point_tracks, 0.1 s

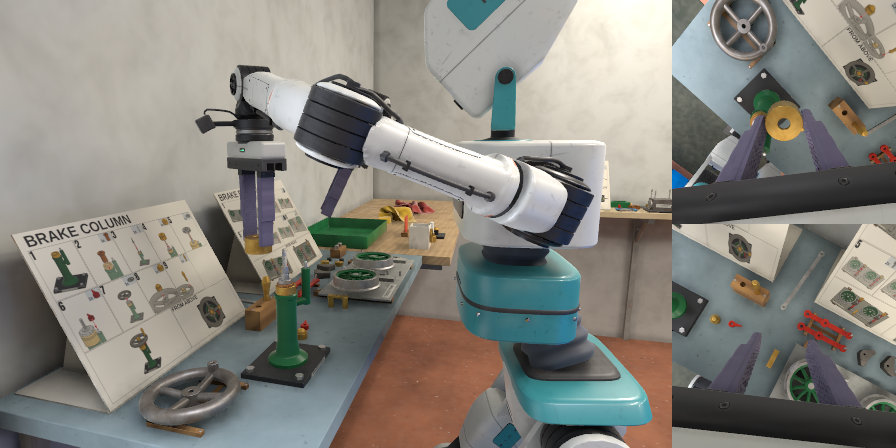R -20 -36 1090, -41 90 14, -4 -18 98, 60. L -138 22 819, 0 98 18, -61 -14 78, 48. Camera 1219, -1 -98 -18
0: (347.5, 160.8, 1.073)
1: (326.8, 210.2, 1.051)
2: (325.9, 205.3, 1.129)
10: (254.7, 167.4, 0.798)
11: (248.1, 232.7, 0.845)
12: (266.5, 238.7, 0.793)

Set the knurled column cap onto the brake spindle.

0: (347.6, 160.9, 1.072)
1: (326.8, 210.3, 1.050)
2: (326.0, 205.4, 1.129)
10: (275.6, 148.4, 0.786)
11: (266.3, 216.6, 0.825)
12: (290.2, 219.7, 0.790)
